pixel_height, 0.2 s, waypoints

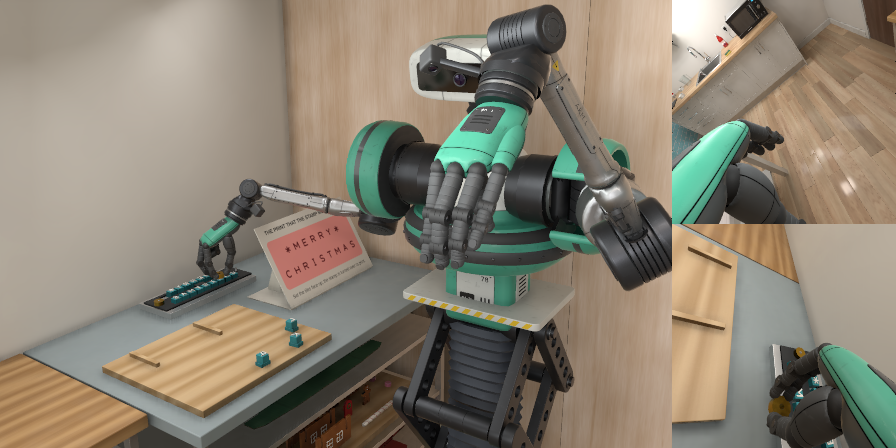R -314 634 1683, 0 100 -1, -91 0 -41, 16, tips 15 29 124, 24 57 126, 7 63 125, -10 43 56, -22 42 51. L 121 233 701, 0 100 0, 61 0 79, 96, tips 15 12 123, 21 -106 124, 4 -106 125, -13 -107 122, -28 -104 102. Base. Camera 728, -1 29 96, 100 3 0

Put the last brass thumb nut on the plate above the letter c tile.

R222263092500500500485t501514496i498493498m500493497r500500500l501500500 L460236494 B500500500
